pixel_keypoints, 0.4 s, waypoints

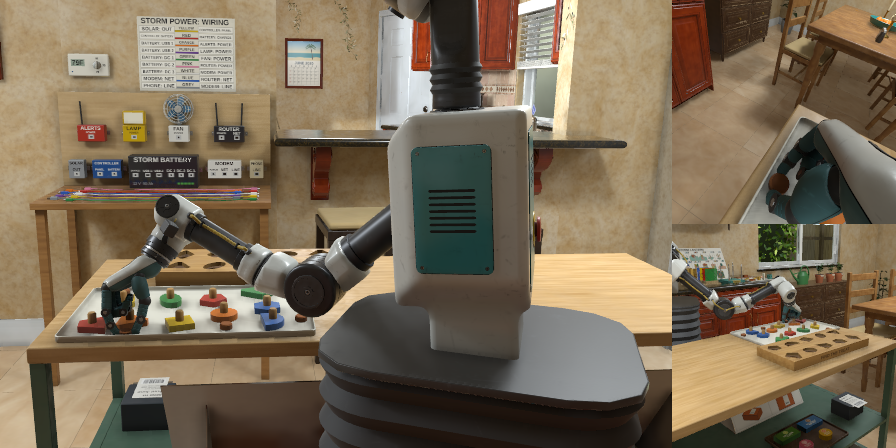R -386 191 1195, 7 98 -16, -97 3 -24, 9, tips 16 28 124, 15 61 125, 6 44 72, -10 40 64, -21 40 58. Base. Camera 461, 2 -98 -21

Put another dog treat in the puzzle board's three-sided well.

R290514508297610507286611509t500506499i501496499m500500495r500500496l500500497 B500500500
